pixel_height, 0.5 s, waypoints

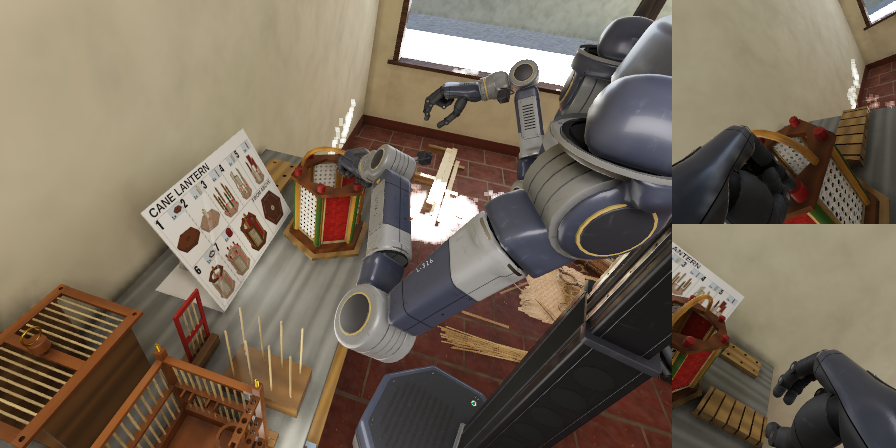R 318 398 952, -35 93 13, -87 -37 32, 27, tips 15 26 124, 24 67 126, 7 67 125, -10 40 66, -21 39 60. L 98 491 747, -5 93 35, 37 34 -86, 0, tips 21 -44 80, 17 -50 125, 6 -44 74, -10 -40 66, -23 -38 60. Base. Camera 735, 6 65 76, 100 -9 0

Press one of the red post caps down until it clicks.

R433118337500500500501t500500500i500500500m500500500r500500500l500500500 L356183235498500500500t500501501i500504499m500500500r500500500l500500500 B500500500
